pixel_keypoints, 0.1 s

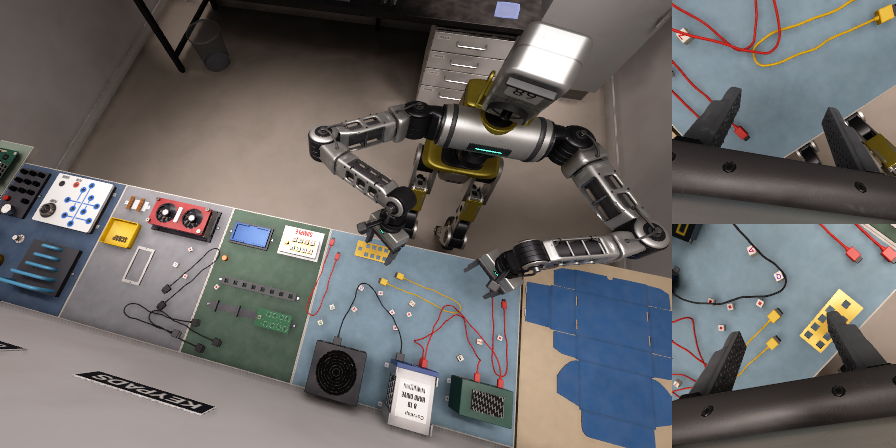R 125 76 906, -15 62 77, -56 -69 46, 80. L 420 171 914, -21 47 86, -49 -81 33, 80. Base. Camera 1935, -5 -34 -94

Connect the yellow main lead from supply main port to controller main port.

R550500499546555501531519500 L656566511622563511637606514
